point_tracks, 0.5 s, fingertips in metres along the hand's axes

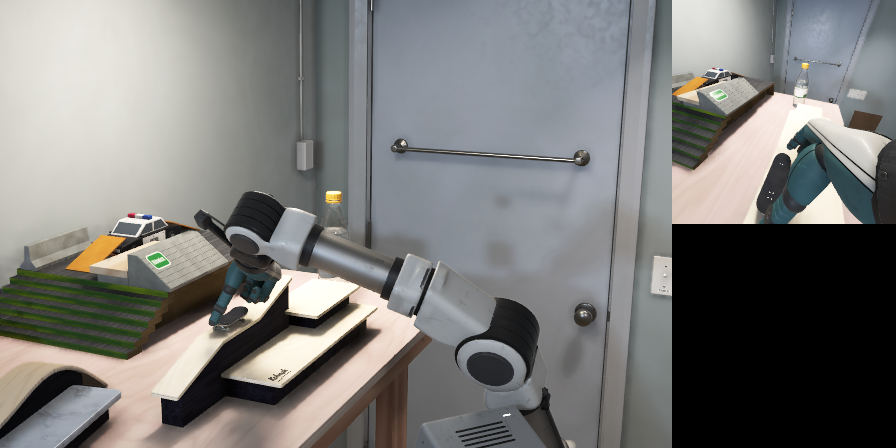R -165 134 1472, -41 82 40, 40 -23 89, 71, tips 15 -12 123, 15 103 124, 6 44 74, -10 40 65. Camera 607, 0 -97 -23
0: (261.0, 245.8, 1.424)
1: (218.3, 314.8, 1.432)
2: (246.6, 297.2, 1.513)
3 thumb: (0.015, -0.012, 0.123)
4 index: (0.015, 0.103, 0.124)
5 middle: (0.006, 0.044, 0.074)
6 ring: (-0.010, 0.040, 0.065)

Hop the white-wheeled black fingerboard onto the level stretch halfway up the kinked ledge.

0: (288.4, 209.9, 1.401)
1: (244.8, 280.4, 1.408)
2: (272.3, 264.2, 1.490)
3 thumb: (0.015, -0.013, 0.123)
4 index: (0.015, 0.106, 0.124)
